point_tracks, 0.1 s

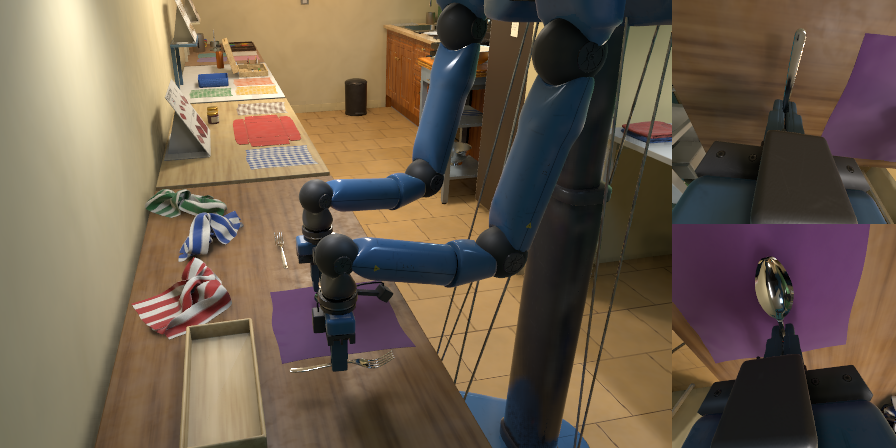R -39 142 1318, 2 91 42, -98 9 -16, 6. L 6 256 1043, 2 91 42, -12 -42 90, 7. Base. Camera 1540, -2 -91 -42
0: (316.7, 237.8, 1.267)
1: (323.7, 282.8, 1.320)
2: (312.7, 284.0, 1.316)
10: (336.9, 306.2, 0.992)
11: (337.2, 356.1, 1.055)
12: (339.0, 365.2, 1.031)
base: (0.000, 0.000, 0.000)

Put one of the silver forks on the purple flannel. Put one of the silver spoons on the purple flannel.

0: (314.2, 246.1, 1.240)
1: (321.2, 291.7, 1.292)
2: (310.6, 293.0, 1.288)
10: (340.3, 305.2, 0.995)
11: (339.5, 355.5, 1.057)
12: (343.2, 363.7, 1.035)
